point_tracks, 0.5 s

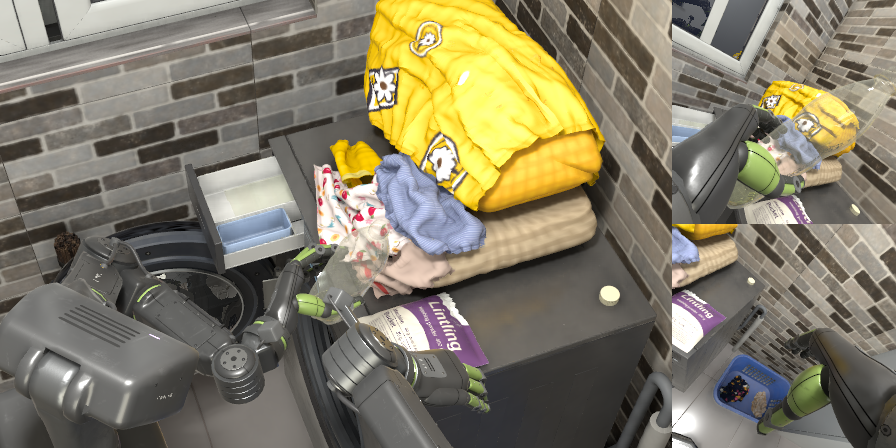R 115 228 1384, 0 63 78, 91 -32 26, 96, tips 15 -12 123, 21 106 124, 4 106 125, -13 107 122, -28 104 102. L 16 80 1611, 91 -14 40, 29 89 -36, 63, tips 16 -10 125, 21 -87 125, 4 -87 125, -13 -88 121, -27 -89 109. Camera 1483, 0 -63 -78
0: (432.8, 352.1, 1.291)
1: (384.6, 420.0, 1.369)
2: (466.4, 386.9, 1.399)
3: (0.015, -0.012, 0.123)
4: (0.021, 0.106, 0.124)
5: (0.004, 0.106, 0.125)
6: (-0.013, 0.107, 0.122)
7: (-0.028, 0.104, 0.102)
10: (269.9, 290.7, 1.563)
11: (354.3, 302.9, 1.596)
12: (337.6, 252.0, 1.626)
13: (0.016, -0.010, 0.125)
14: (0.021, -0.087, 0.125)
15: (0.004, -0.087, 0.125)
16: (-0.013, -0.088, 0.121)
17: (-0.027, -0.089, 0.109)

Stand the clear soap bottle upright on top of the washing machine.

0: (432.7, 352.2, 1.291)
1: (384.5, 420.0, 1.369)
2: (466.4, 386.9, 1.399)
10: (341.8, 303.6, 1.542)
11: (428.9, 313.8, 1.553)
12: (416.9, 272.0, 1.586)
13: (0.016, -0.031, 0.122)
14: (0.021, -0.076, 0.125)
15: (0.004, -0.081, 0.125)
16: (-0.012, -0.084, 0.121)
17: (-0.028, -0.090, 0.109)
